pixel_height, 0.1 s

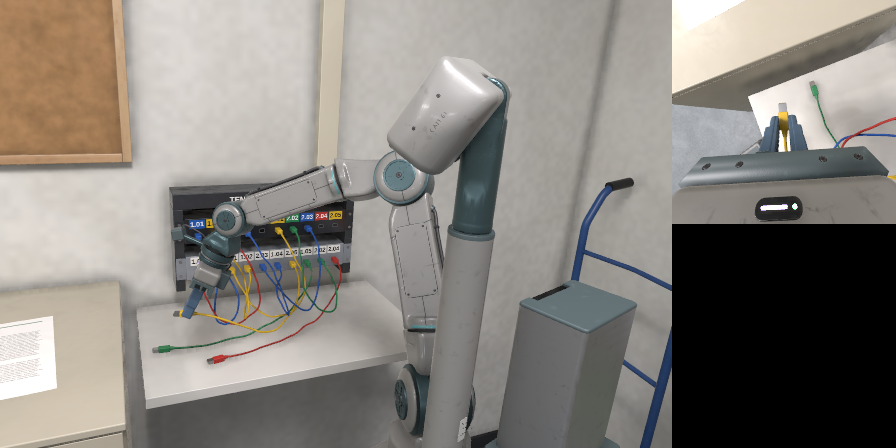R -284 513 997, -42 90 -5, -11 0 99, 13. Base. Camera 660, 2 30 96, 100 -5 0

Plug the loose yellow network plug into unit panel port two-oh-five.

R217295171500518500487 B500500500
